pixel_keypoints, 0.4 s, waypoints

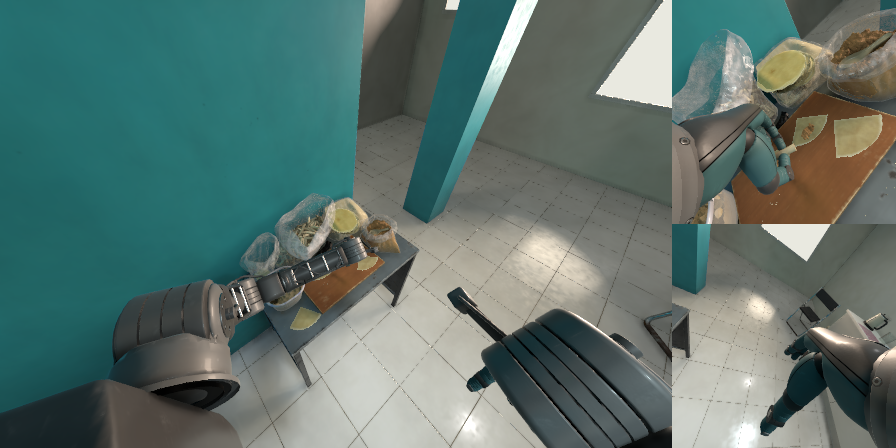R 252 212 331, 0 71 70, 94 -24 25, 96, tips 15 -12 123, 21 106 124, 4 106 125, -13 107 122. L 34 152 928, 1 71 70, 36 65 -67, 0, tips 17 -34 106, 19 -55 108, 7 -44 70, -10 -41 61. Base. Camera 869, 0 -71 -70

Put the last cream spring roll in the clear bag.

R726670499637736499696690499 L491498471492531478491528470t500499499i500502499m500500500r500500501 B500500500
